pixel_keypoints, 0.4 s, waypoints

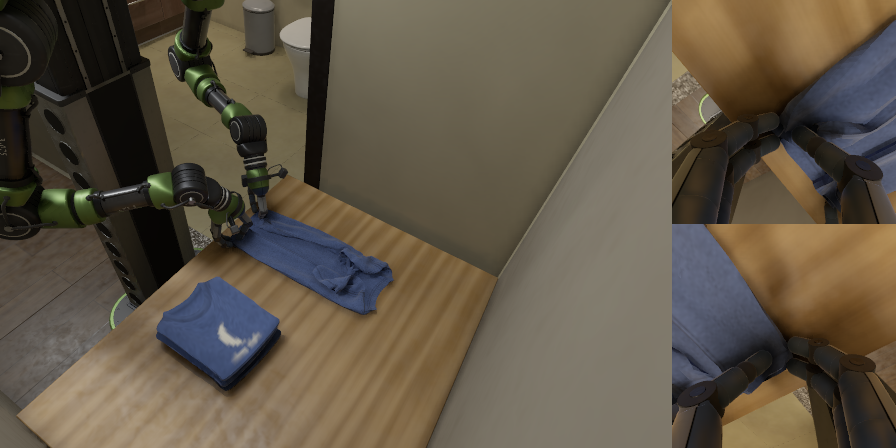R -276 39 1140, -6 67 74, -87 33 -37, 14, tips 0 -20 145, 12 12 147, -12 10 147. L -218 -39 1218, -8 70 71, 38 68 -62, 10, tips 0 16 146, 12 -13 147, -12 -10 147. Base. Camera 903, 9 -68 -73

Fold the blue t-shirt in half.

R391473504401517502392523505t500499501i500490499m500491499 L421430500424482503422475497t500491500i500508500m500509500 B500500500
